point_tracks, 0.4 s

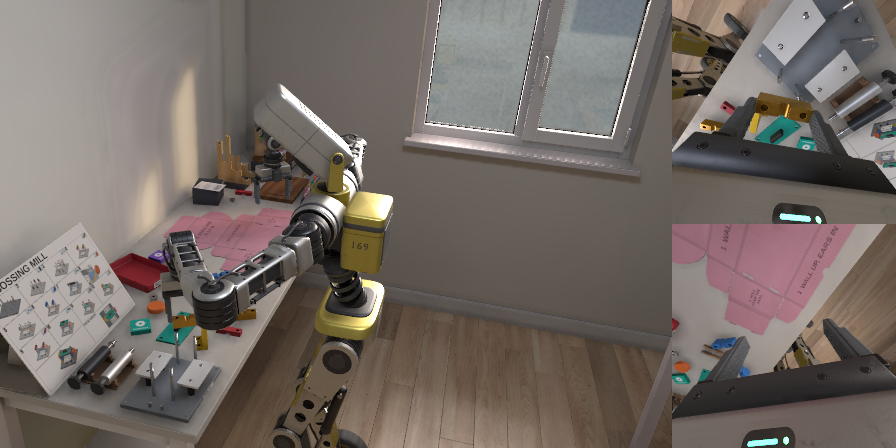R -221 -92 2065, -5 90 44, 86 -19 48, 104. L -385 234 1526, -5 89 45, -95 9 -29, 74. Base. Camera 1072, 6 -90 -44
0: (272.0, 164.4, 2.012)
1: (255.4, 199.6, 2.035)
2: (287.6, 193.8, 2.095)
10: (182.9, 274.0, 1.472)
11: (167.1, 316.1, 1.512)
12: (204.3, 311.3, 1.539)
base: (0.000, 0.000, 0.000)

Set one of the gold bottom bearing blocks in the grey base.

0: (272.0, 164.4, 2.012)
1: (255.5, 199.6, 2.035)
2: (287.6, 193.8, 2.095)
10: (164.1, 288.1, 1.383)
11: (151.0, 328.6, 1.437)
12: (184.4, 331.2, 1.435)
